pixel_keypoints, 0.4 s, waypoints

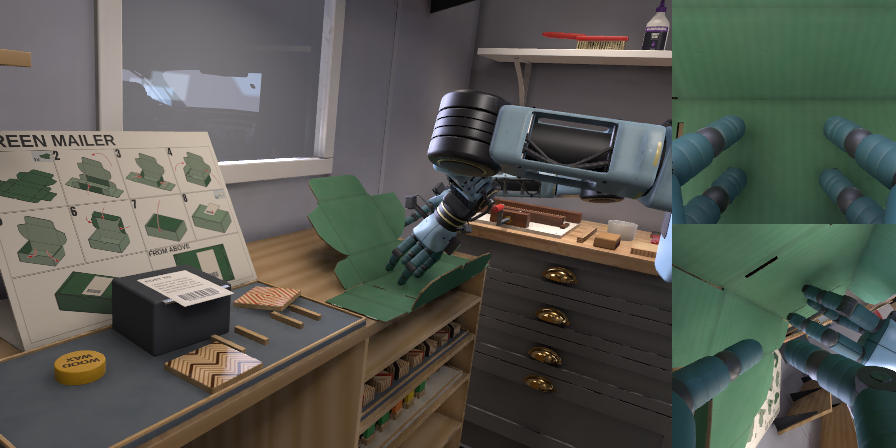R 207 9 1195, -56 53 -64, 62 -24 -74, 12, tips 19 -20 131, 19 8 131, -19 85 121, -19 -92 115. L 140 90 1069, -51 71 49, 59 -13 80, 45, tips 19 31 131, 19 -31 131, -19 -32 131, -19 31 131. Base. Camera 1226, 8 -97 -22

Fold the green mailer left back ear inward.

R607468468579514464589512469t500500500i500500500m500500500r500500500 L601511504572570501558578506t500500500i500500500m500501500r500506502 B500500500
